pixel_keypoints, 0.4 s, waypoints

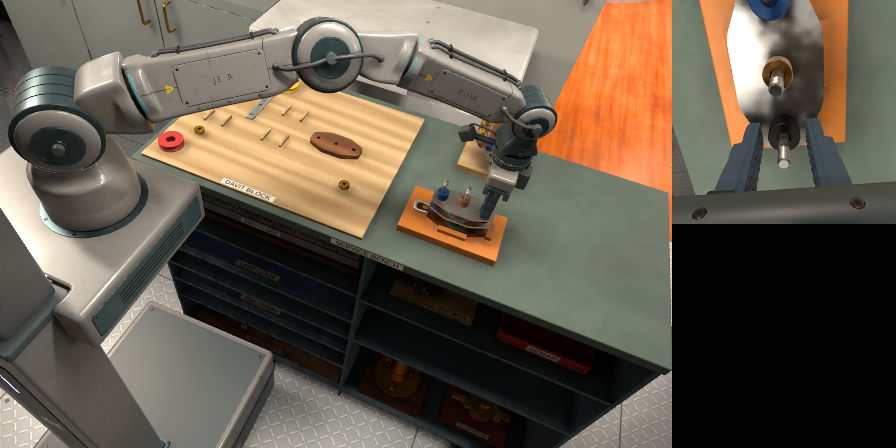R 302 -36 968, -7 65 76, 41 -67 62, 33. Base. Camera 1585, 7 -65 -76

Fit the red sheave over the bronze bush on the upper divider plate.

R669358448645446453652421454
